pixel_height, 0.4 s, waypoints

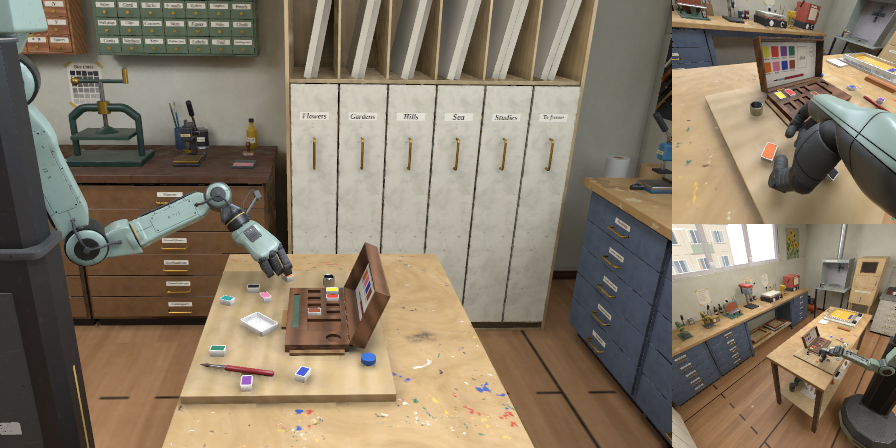R -142 660 1383, 33 91 25, 60 0 -80, 21, tips 22 29 128, 22 84 131, 8 52 90, -13 48 80. Base. Camera 713, 0 35 94, 100 -1 0

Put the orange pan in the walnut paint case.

R279271050500499501501t500500500i500500500m500500499r500500500
